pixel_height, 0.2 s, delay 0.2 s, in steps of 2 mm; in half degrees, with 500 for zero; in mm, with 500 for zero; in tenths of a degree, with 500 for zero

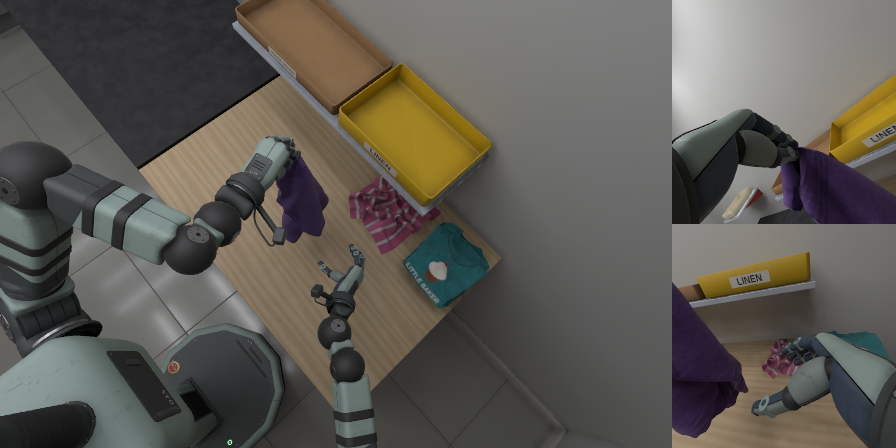R 54 905 225, -41 52 75, 88 2 47, 74, tips 12 -4 104, 18 82 106, 3 82 105, -11 83 102. L -44 628 347, 35 74 57, -34 67 -66, 0, tips 12 -32 106, 18 -43 106, 4 -42 106, -10 -39 102. Base. Camera 1963, 5 95 32, 100 -6 0

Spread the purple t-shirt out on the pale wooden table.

R332243520510489505504t501498500i500501500m501502500r500502500 L292153668500500500501t506465481i497522489m500511494r500500500 B500500500
